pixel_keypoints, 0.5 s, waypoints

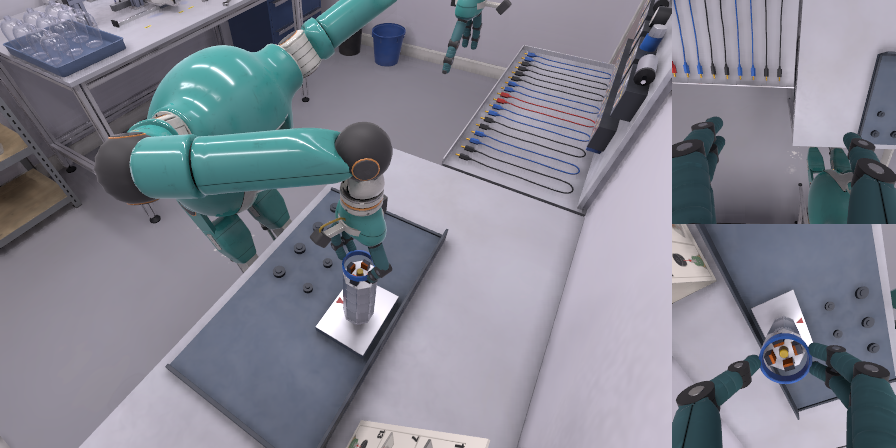R 40 65 642, 3 66 75, -60 -59 54, 51, tips 0 -34 145, 12 34 146, -12 34 147. L 296 -409 911, 2 65 76, -55 64 -54, 126, tips 0 75 145, 12 -74 147, -12 -74 147. Base. Camera 728, -2 -65 -76

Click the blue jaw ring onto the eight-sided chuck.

R525492508534577514514545501t500511498i500491499m500490499 L633164500 B500500500
